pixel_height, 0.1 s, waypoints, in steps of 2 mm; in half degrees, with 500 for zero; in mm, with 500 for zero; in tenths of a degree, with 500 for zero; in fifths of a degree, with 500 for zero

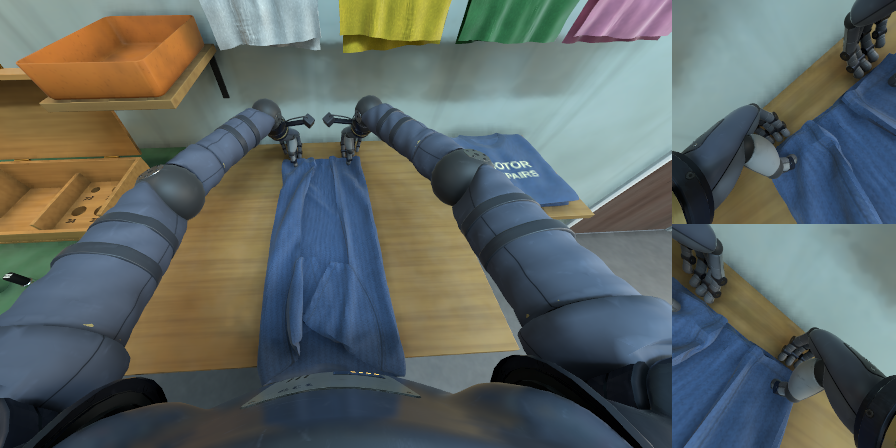R 37 500 642, -6 99 -11, -20 10 98, 31, tips 15 23 124, 21 70 125, 4 70 125, -12 70 121, -28 72 109. L -136 501 633, 7 99 -10, -9 -9 -99, 30, tips 15 -24 124, 21 -70 125, 4 -69 125, -12 -71 122, -28 -72 109. Base. Head -3 54. Camera 1317, 0 81 58, 100 0 0

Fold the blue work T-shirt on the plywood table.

R346157408499500500487t501513497i500493498m500497499r500494500l500494500 L296159407500499499489t501488497i500506498m500502499r500505500l500506500 E500500
